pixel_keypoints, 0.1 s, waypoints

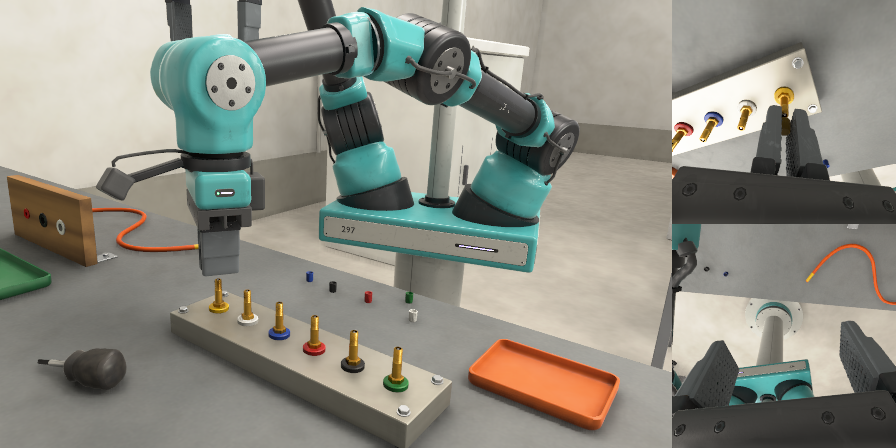R -163 -254 718, -3 96 28, -93 -13 34, 94. L -127 39 581, -4 96 29, -36 -28 89, 9. Camera 288, 3 -96 -28

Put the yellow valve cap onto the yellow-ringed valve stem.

L381388500386547498380558502
